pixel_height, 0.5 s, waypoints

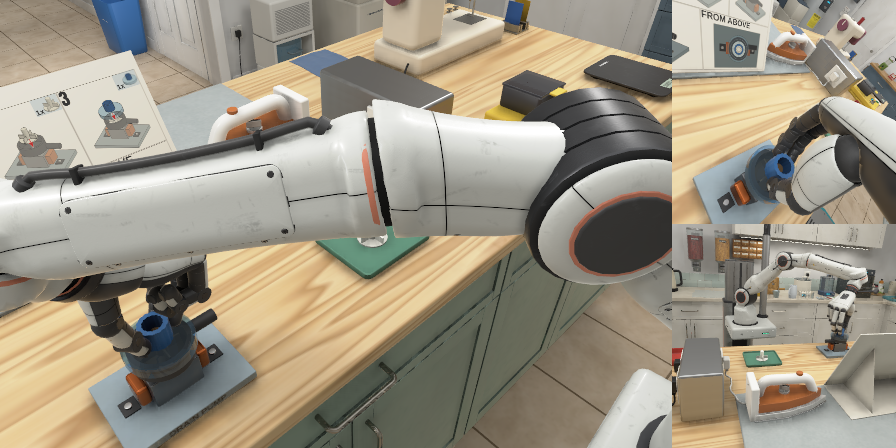R -231 492 409, 0 100 0, 29 0 96, 29, tips 22 42 176, 33 93 178, 9 93 177, -14 57 90, -30 56 81. Base. Camera 617, -1 64 77, 100 2 0

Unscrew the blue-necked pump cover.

R152326125500467500483t503531489i498484495m499484494r500501493l500502495 B500500500
